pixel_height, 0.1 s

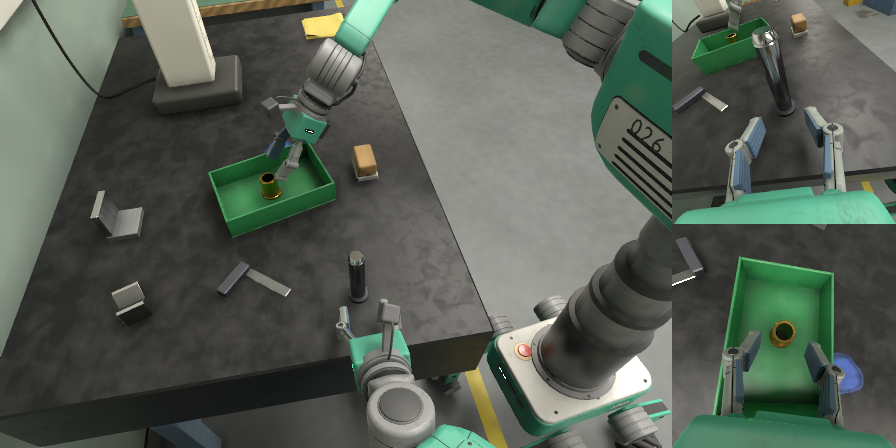R -154 561 622, -57 80 -19, -31 0 95, 55. L 3 596 313, -15 44 89, 99 0 17, 50. Camera 637, -5 77 64, 100 7 0

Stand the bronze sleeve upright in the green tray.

R281148110500500500500 L368323058500500500500
